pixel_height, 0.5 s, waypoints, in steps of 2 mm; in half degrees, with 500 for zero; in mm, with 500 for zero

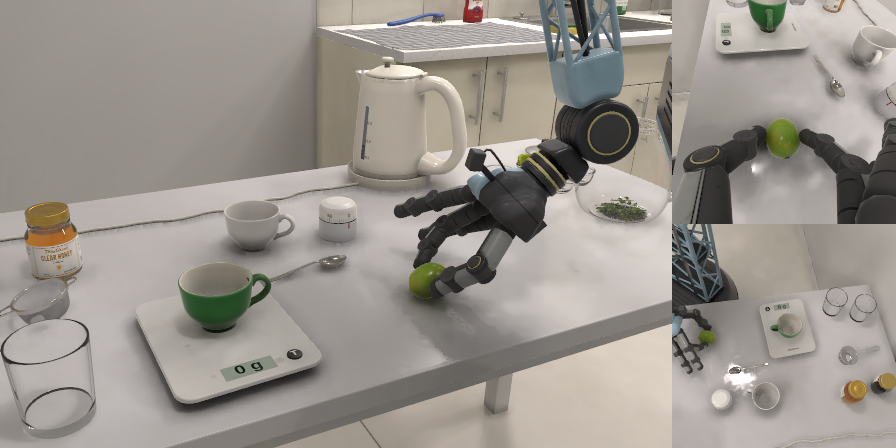R 139 414 801, -72 69 -11, -20 -6 98, 43, tips 0 -36 176, 30 125 157, 0 31 178, -30 125 157. Camera 1202, 0 40 92, 100 -1 0

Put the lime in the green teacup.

R434268394500501500480t500511497i500493506m500483495r500493506
